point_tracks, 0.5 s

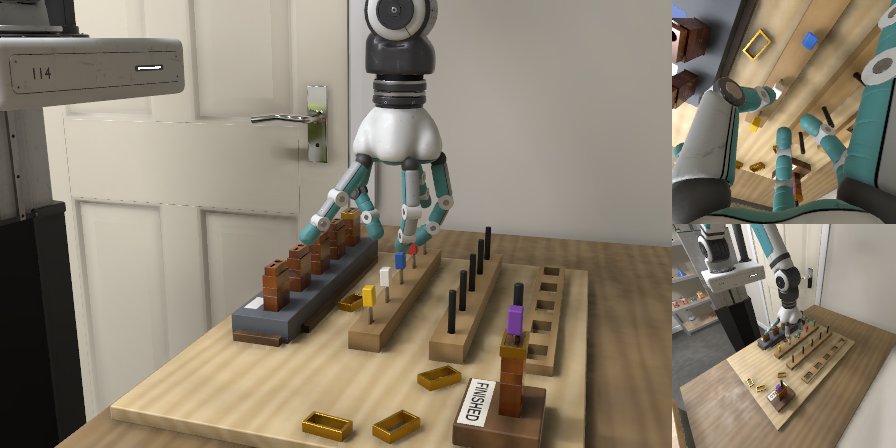R 70 10 837, 0 96 27, 75 18 -64, 38, tips 0 -27 147, 112 -36 130, 15 22 146, -16 22 147, -111 -36 131. Base. Camera 343, -1 -97 -25
0: (397.4, 130.2, 0.805)
1: (375.4, 227.2, 0.855)
2: (414.5, 236.4, 0.819)
3: (0.000, -0.027, 0.147)
4: (0.112, -0.036, 0.130)
5: (0.015, 0.022, 0.146)
6: (-0.016, 0.022, 0.147)
7: (-0.111, -0.036, 0.131)
base: (0.000, 0.000, 0.000)

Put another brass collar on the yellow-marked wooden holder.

0: (430.9, 162.6, 0.691)
1: (408.4, 271.9, 0.744)
2: (447.7, 286.9, 0.699)
4: (0.114, -0.037, 0.128)
7: (-0.113, -0.036, 0.129)
